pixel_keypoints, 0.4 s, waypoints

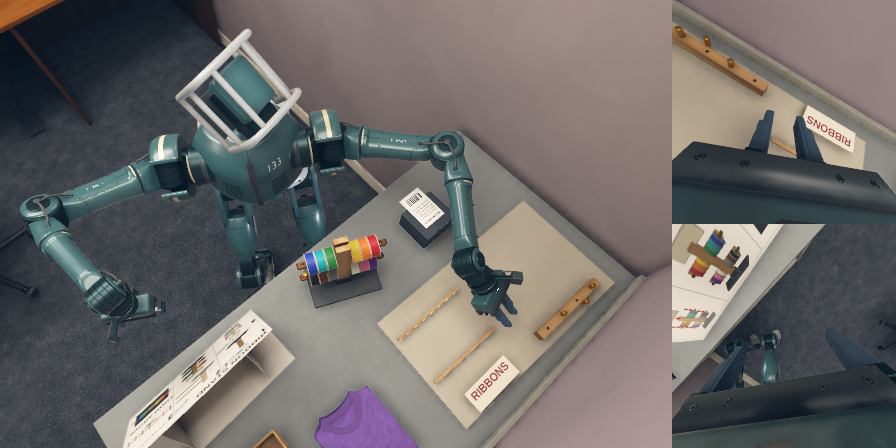R -475 235 1121, 1 41 91, -98 17 -6, 110. L 442 236 1146, 61 70 38, -54 71 -45, 29. Base. Camera 1274, -1 -41 -91

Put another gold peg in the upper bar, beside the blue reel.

R289621500 L699585541719637537726614533
